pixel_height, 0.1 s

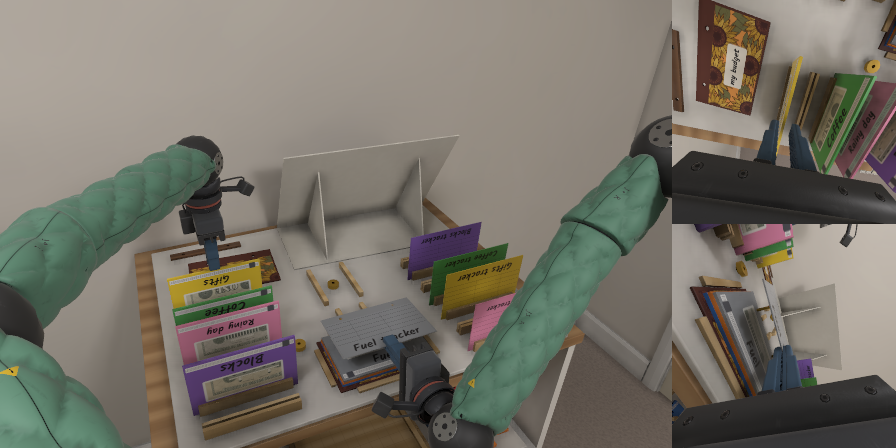R 91 625 632, -37 8 93, -3 -100 8, 0. L -242 559 793, 0 100 0, 37 0 -93, 16. Base. Camera 702, 0 52 86, 100 1 0

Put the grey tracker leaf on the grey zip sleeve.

R390349064496500499500 L213264131 B500500500
